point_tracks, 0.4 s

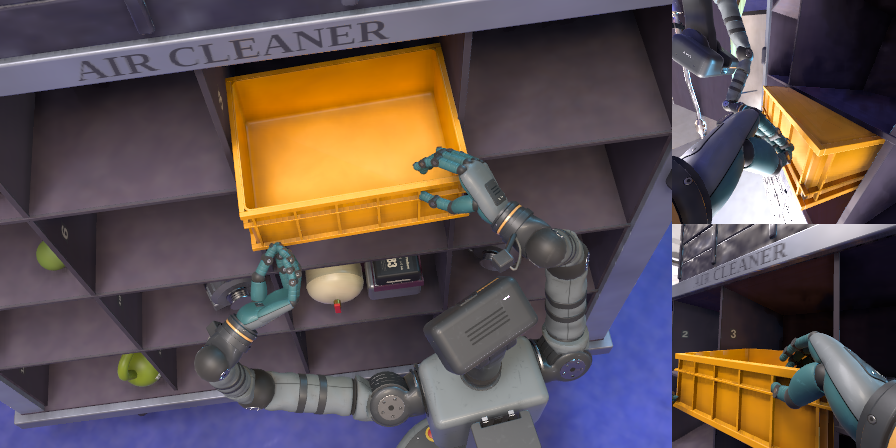R 146 -67 1458, -81 -7 58, -16 -93 -34, 32, tips 16 25 124, 20 77 125, 4 65 125, -13 67 123, -27 90 109. L -100 45 1520, 7 -98 -19, -96 -1 -28, 0, tips 13 -40 123, 21 -49 125, 4 -49 125, -12 -50 122, -28 -53 109. Camera 1787, -8 -44 -89
0: (490.8, 185.5, 1.389)
1: (425.9, 196.7, 1.467)
2: (421.9, 167.1, 1.449)
3: (0.016, 0.025, 0.124)
4: (0.020, 0.077, 0.125)
5: (0.004, 0.065, 0.125)
6: (-0.013, 0.067, 0.123)
7: (-0.027, 0.090, 0.109)
10: (272.5, 316.8, 1.542)
11: (270.8, 249.5, 1.517)
12: (282.2, 249.5, 1.523)
13: (0.013, -0.040, 0.123)
14: (0.021, -0.049, 0.125)
15: (0.004, -0.049, 0.125)
16: (-0.012, -0.050, 0.122)
17: (-0.028, -0.053, 0.109)

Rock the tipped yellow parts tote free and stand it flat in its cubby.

0: (508.3, 193.7, 1.378)
1: (440.9, 202.5, 1.456)
2: (437.6, 166.7, 1.429)
3: (0.015, 0.018, 0.124)
4: (0.021, 0.078, 0.125)
5: (0.004, 0.075, 0.125)
6: (-0.012, 0.075, 0.122)
7: (-0.028, 0.092, 0.109)
10: (274.6, 288.0, 1.531)
11: (268.1, 218.5, 1.526)
12: (279.7, 218.4, 1.529)
13: (0.014, -0.042, 0.122)
14: (0.022, -0.050, 0.125)
15: (0.003, -0.049, 0.124)
17: (-0.027, -0.054, 0.109)
